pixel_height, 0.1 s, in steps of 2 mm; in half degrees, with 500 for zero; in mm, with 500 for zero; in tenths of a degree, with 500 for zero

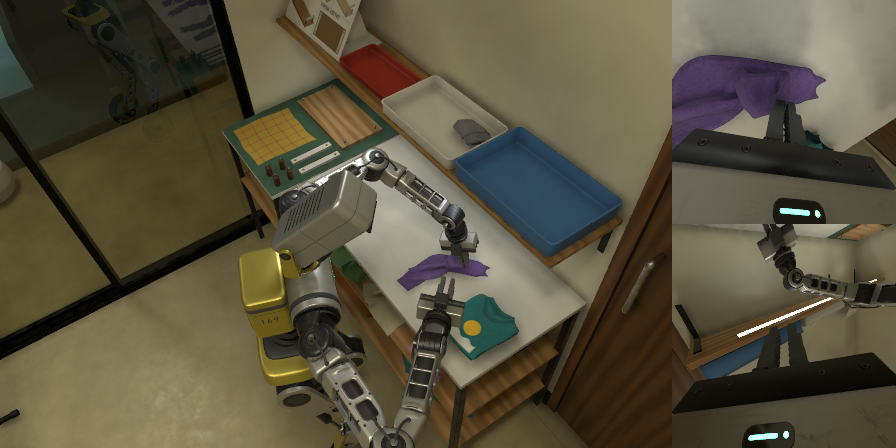R 161 1237 829, 31 17 94, -95 0 31, 12. L 262 1515 1099, 23 97 -10, 90 -25 -37, 4. Base. Camera 2331, -8 76 65, 99 11 0

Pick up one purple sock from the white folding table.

R447282547500500500500 L469263401508500520501 B500500500
